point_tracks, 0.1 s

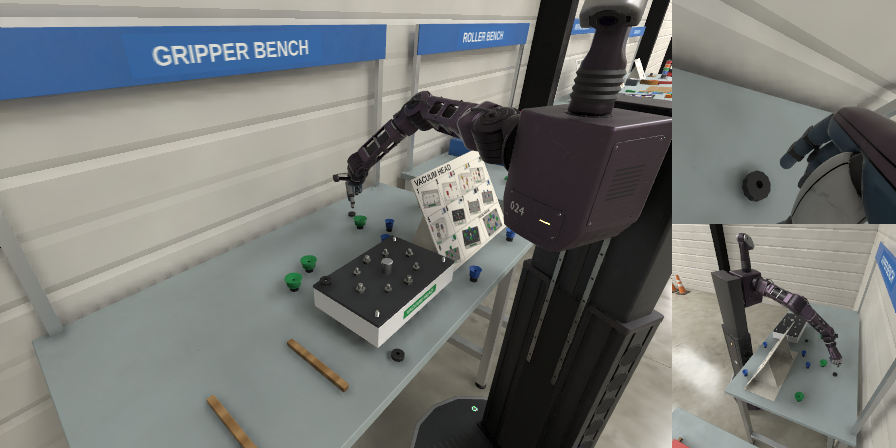R 56 -84 1329, 3 89 46, -13 -46 88, 33, tips 12 8 104, 13 70 106, 6 37 62, -8 34 55, -18 33 50. Base. Camera 635, -3 -88 -47
0: (349.6, 169.9, 1.273)
1: (351.2, 203.5, 1.306)
2: (348.8, 197.8, 1.352)
3: (0.012, 0.008, 0.104)
4: (0.013, 0.070, 0.106)
5: (0.006, 0.037, 0.062)
6: (-0.008, 0.034, 0.055)
7: (-0.018, 0.033, 0.050)
base: (0.000, 0.000, 0.000)

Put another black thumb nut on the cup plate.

0: (350.5, 169.4, 1.307)
1: (351.2, 202.2, 1.340)
2: (350.4, 196.5, 1.386)
3: (0.012, 0.009, 0.104)
5: (0.006, 0.037, 0.063)
7: (-0.017, 0.033, 0.050)
